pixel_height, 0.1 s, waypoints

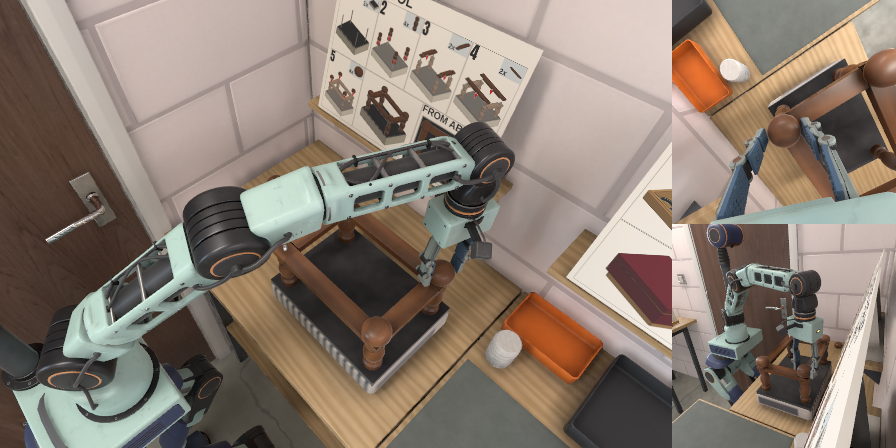R 191 707 452, -1 100 -1, -90 -2 -43, 59. Base. Camera 924, 0 79 62, 100 1 0

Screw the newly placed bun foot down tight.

R441267217500512499460 B500500500
